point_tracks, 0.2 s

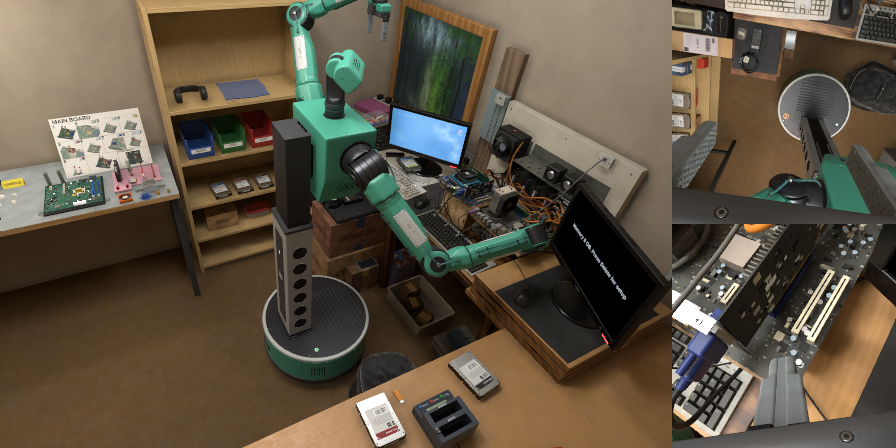R 763 84 1667, 25 20 95, 90 30 -30, 0. L 172 -808 1749, -5 77 64, 43 59 -68, 110. Base. Camera 2068, 5 -77 -64
0: (529.5, 239.0, 1.553)
1: (521.0, 243.0, 1.670)
2: (526.1, 244.6, 1.664)
10: (378.7, 1.1, 1.673)
11: (383.2, 36.8, 1.705)
12: (368.0, 28.4, 1.794)
base: (0.000, 0.000, 0.000)

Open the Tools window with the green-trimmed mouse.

0: (529.8, 240.4, 1.548)
1: (516.1, 243.0, 1.671)
2: (531.6, 247.9, 1.652)
10: (378.7, 1.1, 1.673)
11: (383.3, 36.8, 1.705)
12: (368.0, 28.5, 1.794)
